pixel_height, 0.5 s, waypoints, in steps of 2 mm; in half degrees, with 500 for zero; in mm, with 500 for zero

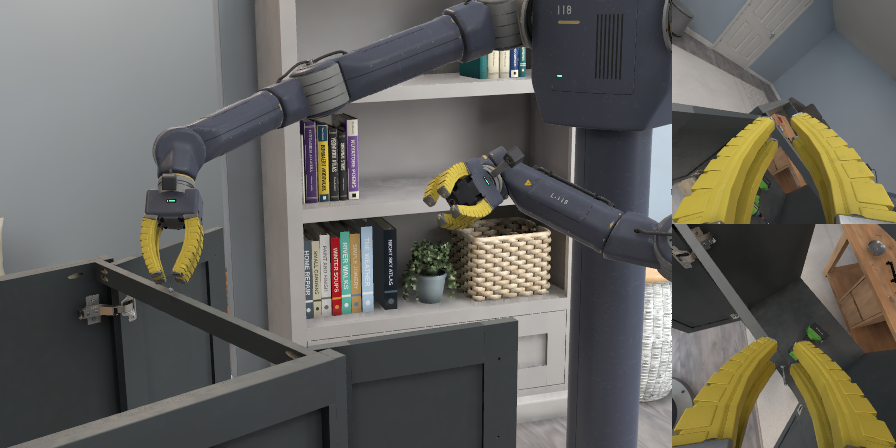R -291 461 1587, -3 79 -61, -100 0 5, 17. L 162 343 1549, -51 4 -86, -50 -83 26, 17. Camera 1341, -1 23 97, 100 3 0

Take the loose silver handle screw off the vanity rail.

R167276440500500500499 L442207498504495500499
